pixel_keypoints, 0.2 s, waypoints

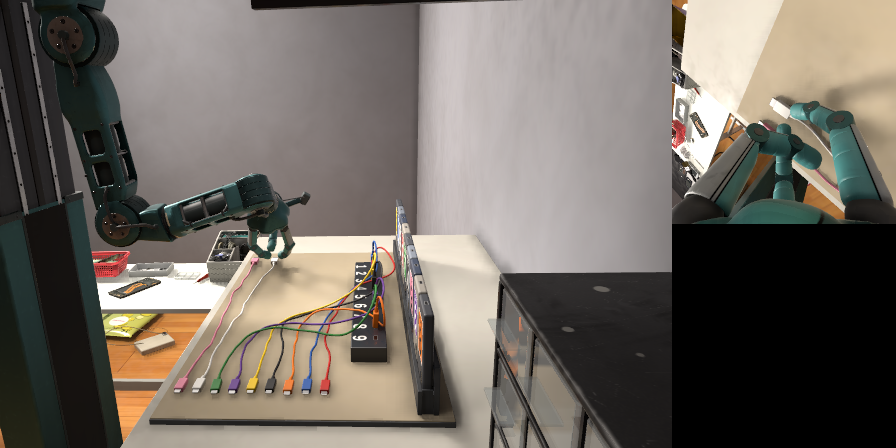R -143 62 1223, 5 73 68, -4 68 -73, 27, tips 0 30 107, 15 9 153, -16 9 153. Base. Camera 436, -3 -96 -27

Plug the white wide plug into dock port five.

R430478500439526498436544503i500500500m500500500 B500500500
